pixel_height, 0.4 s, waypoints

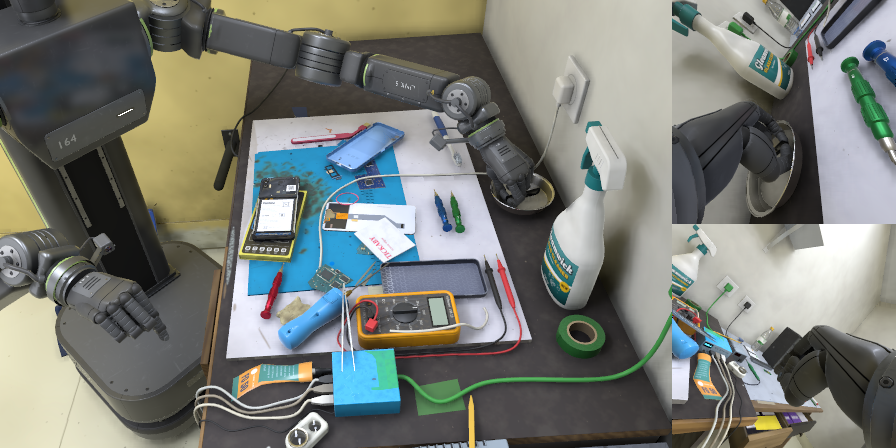R -249 590 425, 60 72 -36, 62 -70 -36, 0, tips 18 37 68, 15 40 104, 5 36 62, -8 34 55, -19 33 50. L 277 701 767, 27 96 -9, -42 20 88, 0, tips 15 -31 90, 16 -44 91, 6 -37 53, -9 -36 47, -18 -35 43. Camera 707, -3 69 72, 100 5 0

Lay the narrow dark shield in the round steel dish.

R159334117500500500500t500500500i500499500m500500500r500500500l500500500 L510201007500500500517t499515501i499487500m500501507r500501505l500502505
